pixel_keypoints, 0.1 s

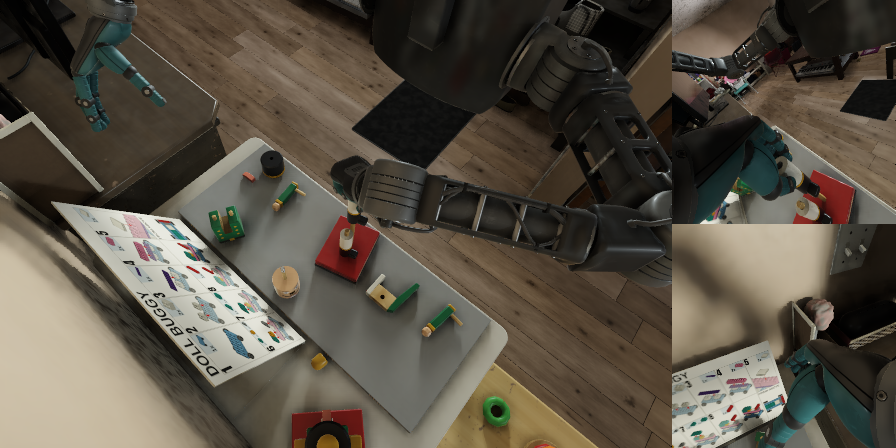R -340 -182 629, 33 81 48, -94 29 17, 96, tips 15 -12 123, 21 106 124, 4 106 125, -13 107 122. L 37 -46 715, -3 44 90, 44 81 -38, 19, tips 15 -29 124, 23 -63 125, 6 -63 126, -11 -43 56. Base. Camera 817, 2 -48 -88

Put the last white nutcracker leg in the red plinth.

R244217500 L525408505522471509516456501t501481494i499510496m500512495r500500500
